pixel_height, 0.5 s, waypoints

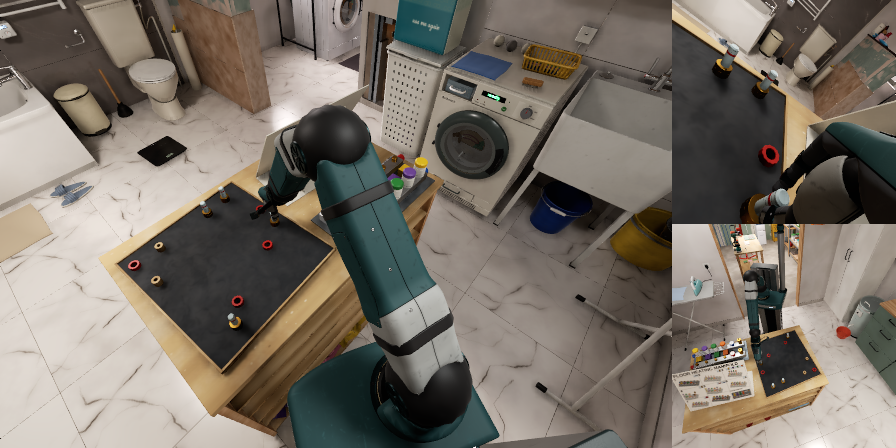R -197 718 606, 0 100 1, -51 -1 86, 5, tips 15 32 124, 15 61 126, 6 43 74. Base. Head -18 52. Camera 778, 0 79 62, 100 0 0

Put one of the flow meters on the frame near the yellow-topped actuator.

R271212062500500500495t502517494i503483494m500500497 B500500500
